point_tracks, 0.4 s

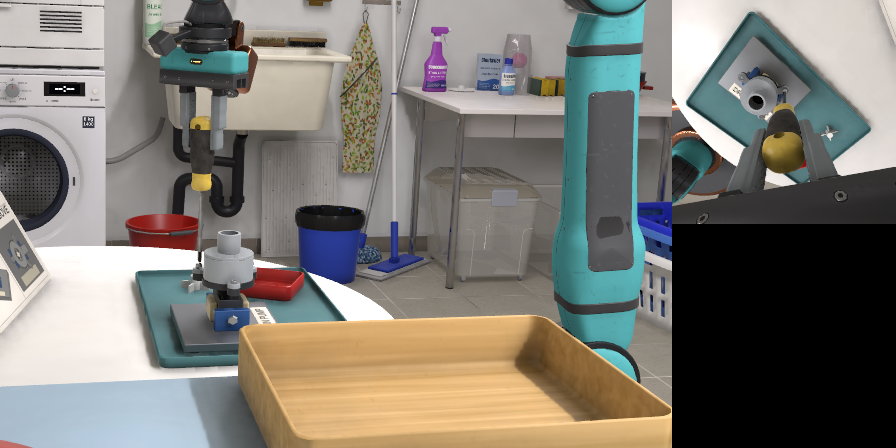R -181 -115 1524, -5 97 22, -94 -12 33, 31. Camera 1217, 5 -97 -22
0: (203.7, 49.4, 1.498)
1: (218.7, 140.1, 1.516)
2: (185.1, 136.6, 1.533)

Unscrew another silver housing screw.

0: (202.6, 54.9, 1.500)
1: (216.6, 144.2, 1.527)
2: (185.2, 143.0, 1.526)
